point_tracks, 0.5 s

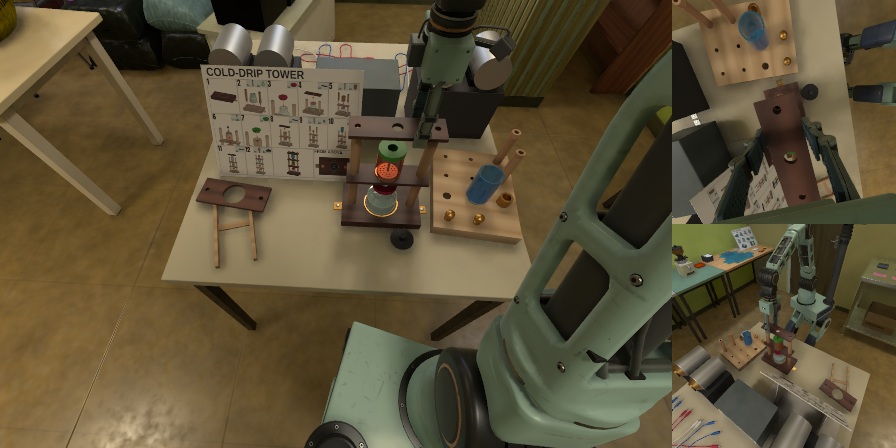R 164 -191 582, 1 50 87, -6 86 -50, 57. Base. Camera 696, 0 -51 -86
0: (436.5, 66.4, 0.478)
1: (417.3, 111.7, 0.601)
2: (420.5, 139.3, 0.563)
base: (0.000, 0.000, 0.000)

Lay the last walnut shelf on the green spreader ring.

0: (434.1, 74.1, 0.489)
1: (416.0, 118.5, 0.610)
2: (418.6, 142.6, 0.577)
